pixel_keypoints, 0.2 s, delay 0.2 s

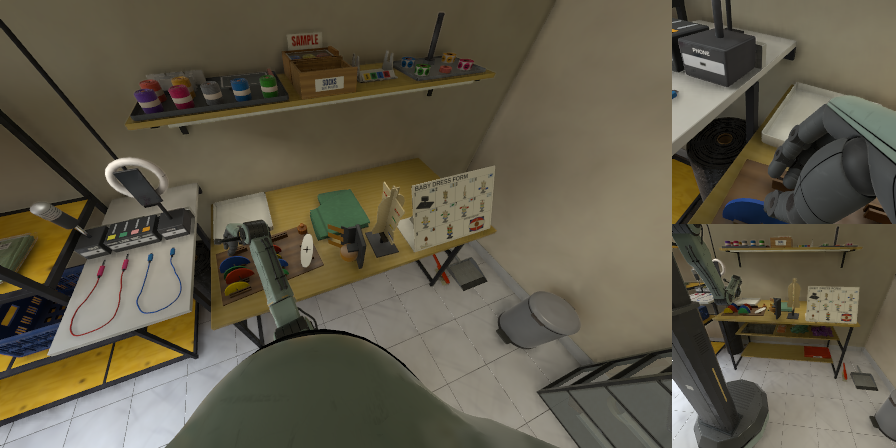R -420 100 890, -44 71 55, -40 -71 58, 14, tips 20 40 149, 31 72 150, 8 73 150, -13 48 80. Base. Head -10 49. Camera 1679, 0 -65 -76

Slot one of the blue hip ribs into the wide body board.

R399508506394545502392532509t500500500i500500500m500500500r500500500 B500500500
